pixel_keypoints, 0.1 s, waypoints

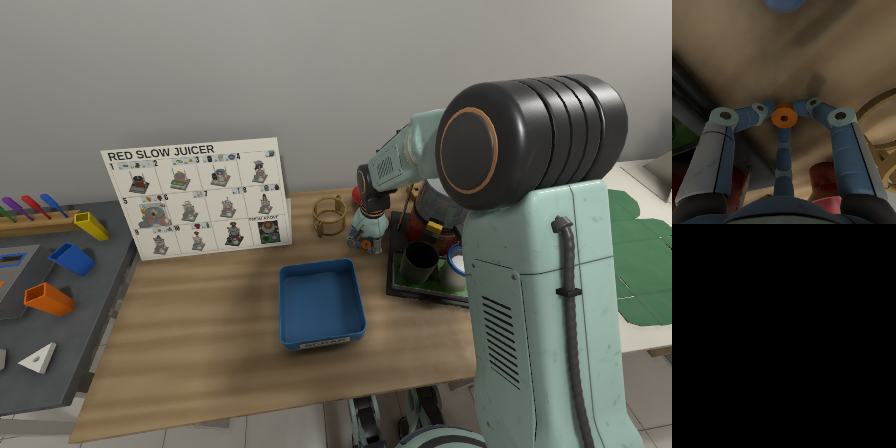R 88 60 761, 0 62 78, -44 -70 56, 23, tips 0 -19 146, 17 10 146, -17 9 146. Base. Head -8 51. Camera 644, 0 -63 -78

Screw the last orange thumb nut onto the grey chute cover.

R534488493532533499527522488t500512494i483491491m515492491 B500500500 E501500
